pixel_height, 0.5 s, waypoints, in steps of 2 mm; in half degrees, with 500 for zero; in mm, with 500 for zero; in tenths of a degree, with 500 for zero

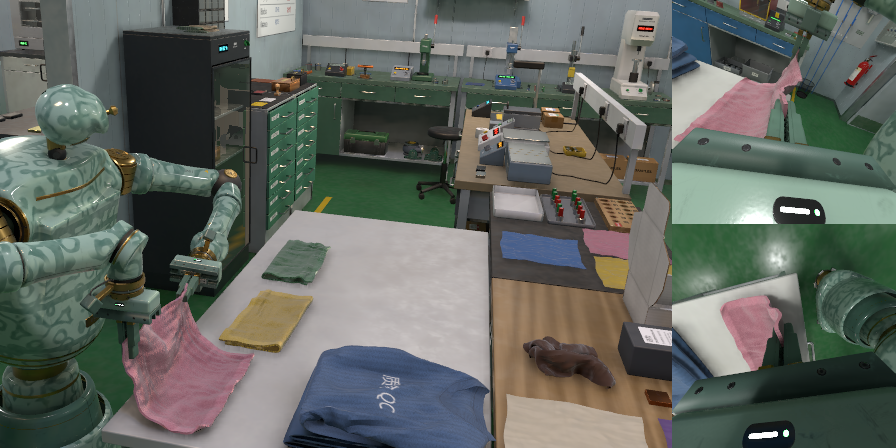R -352 654 1075, 1 100 0, -98 1 20, 3. L -305 653 1312, -11 16 -98, -99 -9 9, 3. Base. Camera 1599, 2 34 94, 100 -5 0

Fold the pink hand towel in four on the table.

R128350471500500500497 L181295472500500500497 B500501500
